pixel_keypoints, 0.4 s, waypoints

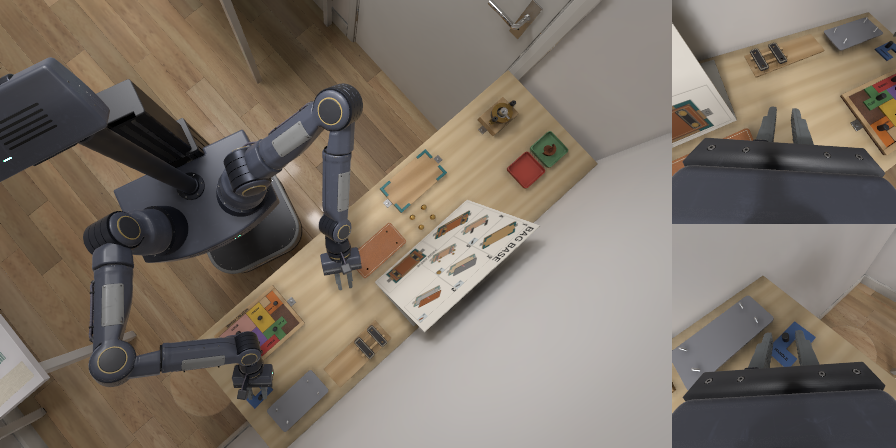R -239 521 1143, 1 82 57, -100 2 -1, 32. L 27 183 1135, 13 79 60, -98 19 -3, 21. Base. Camera 1256, 1 -10 -100

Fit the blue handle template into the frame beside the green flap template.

R416717499430752499413753499 L516526499520572499532564500 B500500500
